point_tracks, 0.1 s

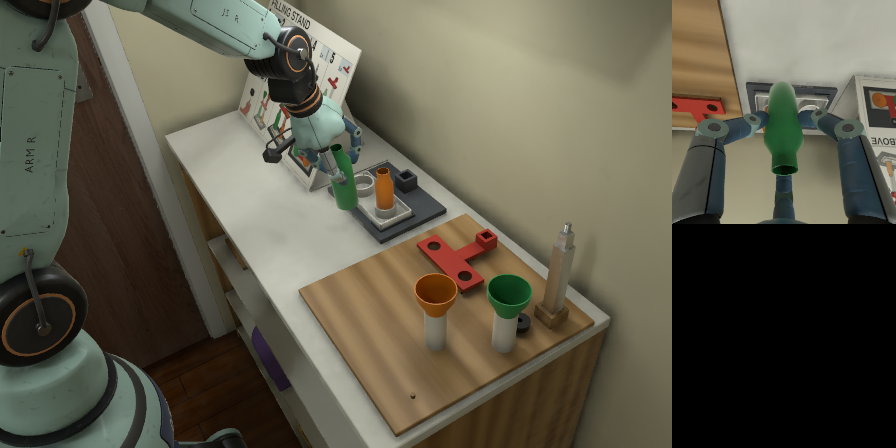R 7 -99 998, 35 57 74, -12 -76 64, 37, tips 0 -27 146, 23 13 146, -22 13 145. Base. Camera 714, -11 -76 -65
0: (312.3, 117.2, 0.909)
1: (340.8, 177.8, 0.980)
2: (336.9, 154.9, 1.016)
3: (0.000, -0.027, 0.146)
4: (0.023, 0.013, 0.146)
5: (-0.022, 0.013, 0.145)
base: (0.000, 0.000, 0.000)

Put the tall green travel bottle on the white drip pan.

0: (325.7, 101.0, 0.944)
1: (351.0, 156.5, 1.023)
2: (346.0, 140.7, 1.050)
3: (0.000, -0.016, 0.141)
4: (0.009, 0.002, 0.139)
5: (-0.008, 0.005, 0.140)
